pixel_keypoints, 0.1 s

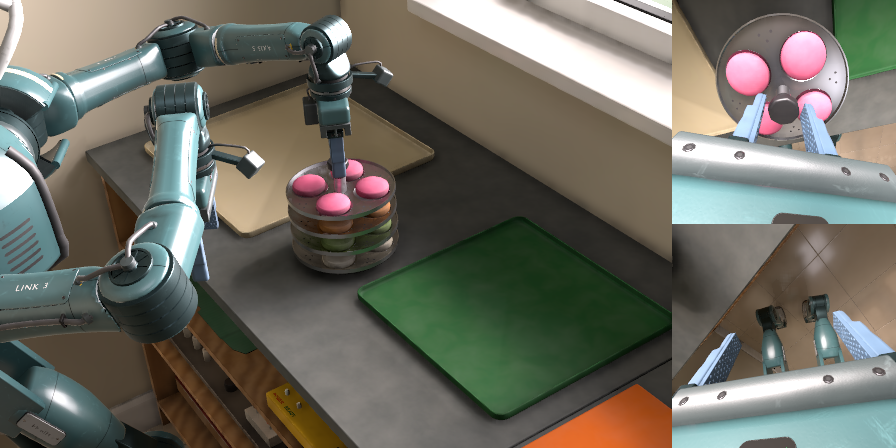R -176 29 1482, 9 83 56, -1 56 -83, 110. L 3 -99 1752, 9 84 53, 7 53 -85, 42. Base. Camera 1824, -9 -83 -55

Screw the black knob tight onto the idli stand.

R355417500 L494304500510417502491395498 B500500500
